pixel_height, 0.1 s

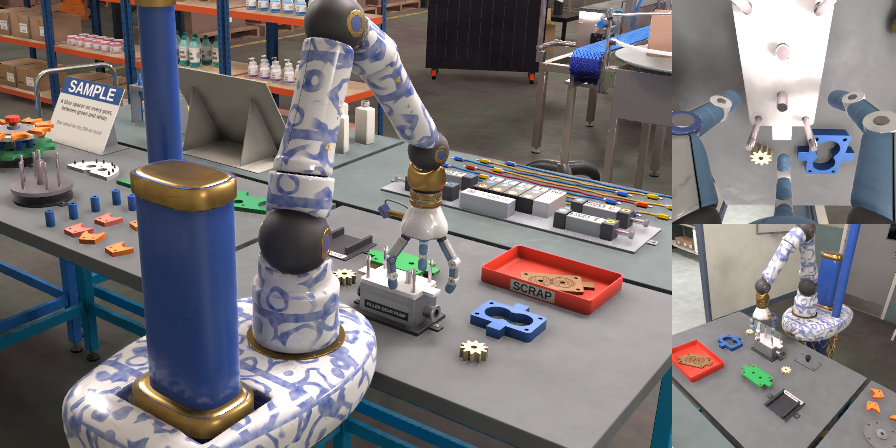R 170 687 1499, 0 100 0, 92 0 39, 104, tips 0 -60 147, 52 30 147, -52 30 147. Base. Camera 784, 0 36 93, 100 -1 0

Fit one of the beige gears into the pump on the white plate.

R423260131499495500478t500511500i490494500m510494500 B500500500
